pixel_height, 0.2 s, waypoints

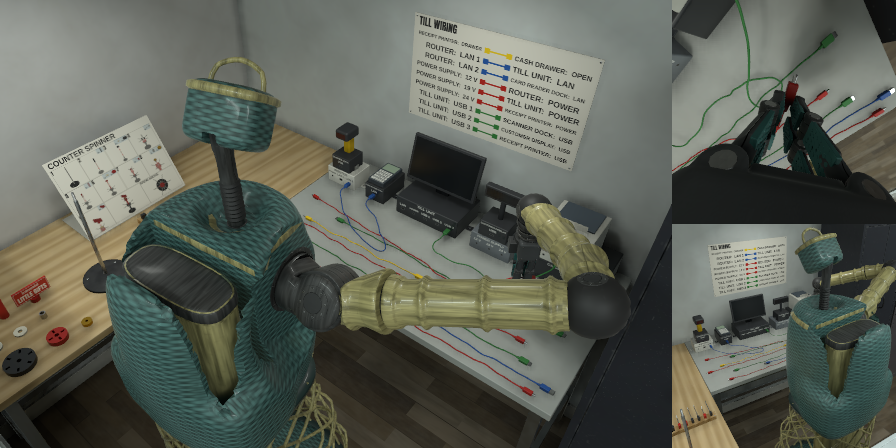R 492 1145 1102, 5 100 -1, -12 0 -99, 11. Base. Camera 1314, -2 65 76, 100 3 0

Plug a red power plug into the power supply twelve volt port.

R509268154500481500489 B500500500
